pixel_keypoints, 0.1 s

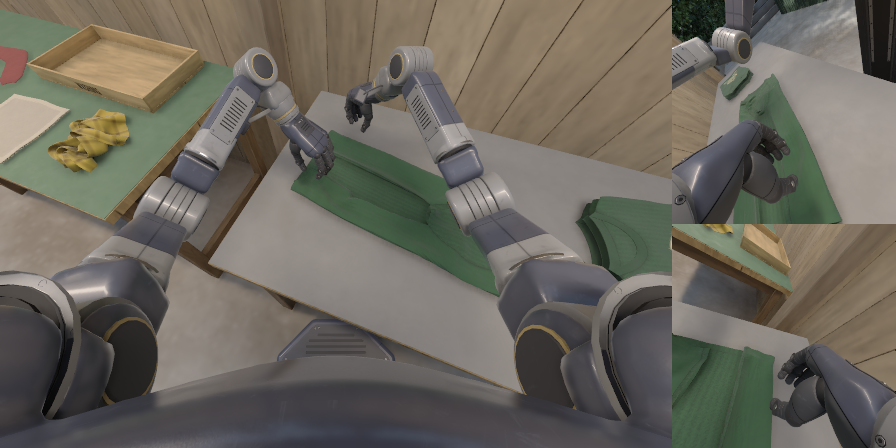R 63 -286 715, 0 46 89, -62 -70 36, 30, tips 15 25 124, 21 69 125, 4 69 125, -12 70 122, -28 72 109. L -63 -137 638, 0 47 88, -88 -41 22, 30, tips 15 -24 124, 21 -69 125, 4 -69 125, -12 -70 122, -28 -72 109. Base. Head 0 62. Camera 629, 0 -46 -89

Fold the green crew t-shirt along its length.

R525289498526355501517343496t500500500i500500500m500499500r500500500l500500500 L470362498465412500484425497t500500500i500500500m500500500r500500500l500500500 B531488546 E500500
